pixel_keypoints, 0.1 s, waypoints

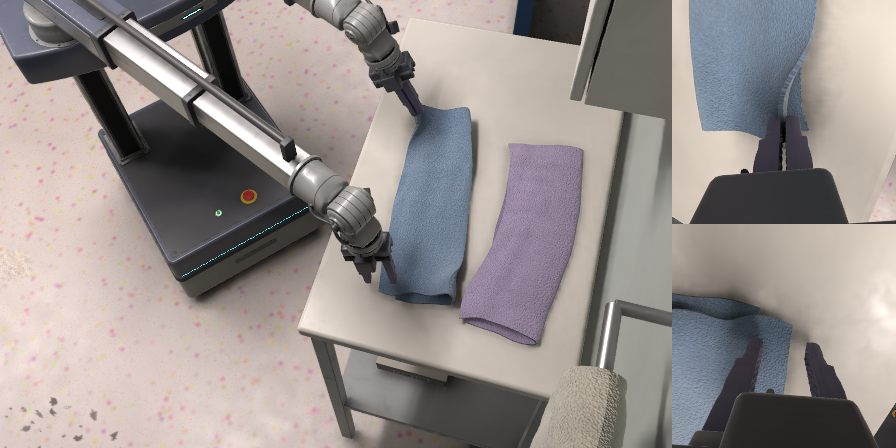R 81 97 1409, 24 50 84, -96 0 27, 36. L 164 -234 1569, 47 54 70, -88 19 44, 3. Camera 2105, -9 -50 -86

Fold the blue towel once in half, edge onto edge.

R529533503556580503529579502 L554270502575332501583328503
